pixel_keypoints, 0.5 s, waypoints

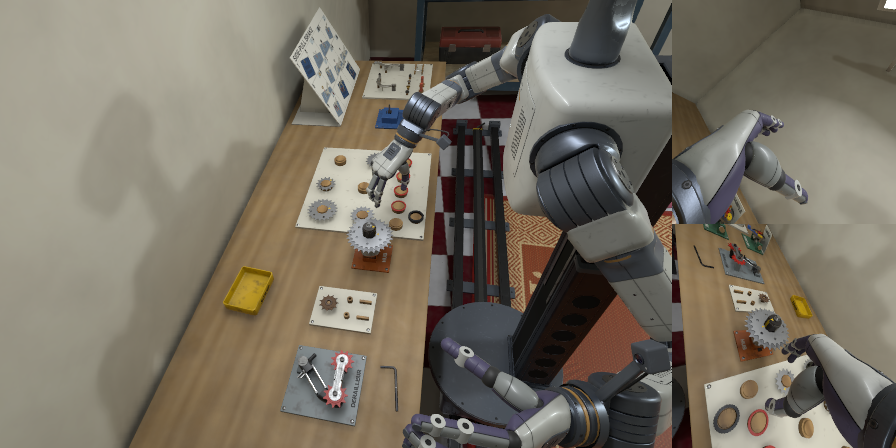R 145 -82 1090, 10 68 72, -84 45 -31, 73, tips 15 6 124, 24 98 126, 6 90 125, -10 40 66, -21 39 59. L 107 167 434, -87 -40 29, 45 -42 79, 96, tips 15 12 123, 21 -106 124, 4 -106 125, -13 -107 122, -28 -104 102. Base. Camera 890, -9 -67 -74

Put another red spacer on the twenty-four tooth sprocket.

R563397563571440557550458561t500506500i500486500m500493501r500500500l500500501 L716831500 B500500500
